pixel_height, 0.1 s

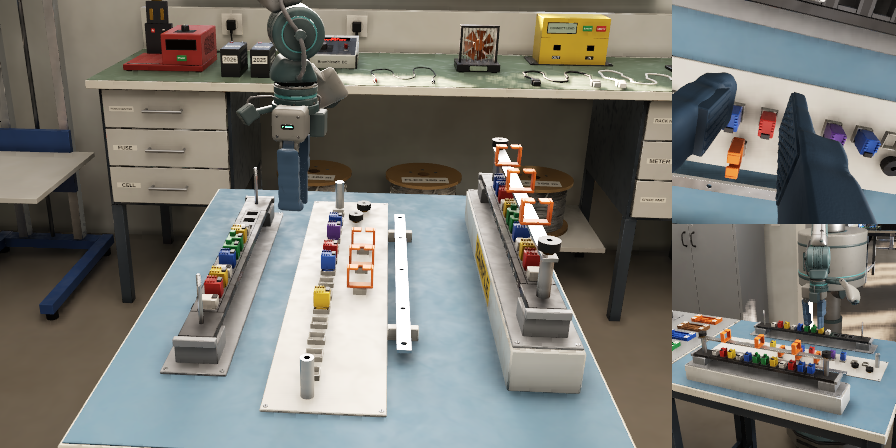R -58 400 1096, -1 100 0, 15 0 99, 34. Base. Camera 504, 0 38 93, 100 -1 0

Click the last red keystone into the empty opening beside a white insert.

R307197104500552499500 B500500500
